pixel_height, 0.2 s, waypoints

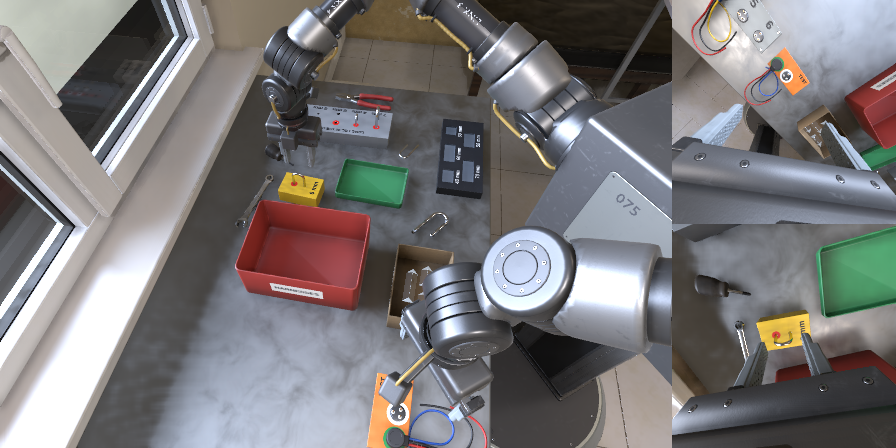R -112 727 676, 1 100 2, 97 0 -24, 48. L 109 588 154, 0 100 0, -45 0 90, 110. Camera 846, -3 83 56, 100 4 0

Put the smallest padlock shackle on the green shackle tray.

R309146122507484499500 L431369258500500500500
